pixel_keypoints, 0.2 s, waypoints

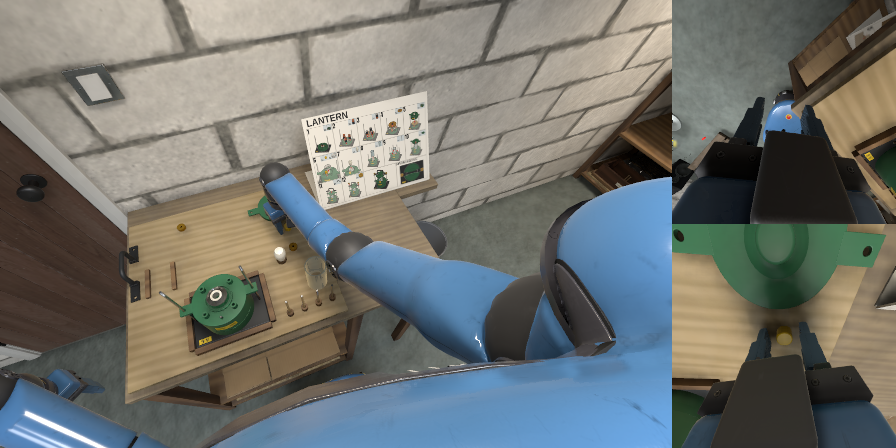R -155 5 938, 0 56 83, 82 -48 32, 42. L -538 378 629, -8 53 84, 52 -70 49, 54. Base. Camera 815, 0 -56 -83

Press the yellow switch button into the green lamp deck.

R445466500446505505455497496 B500500500
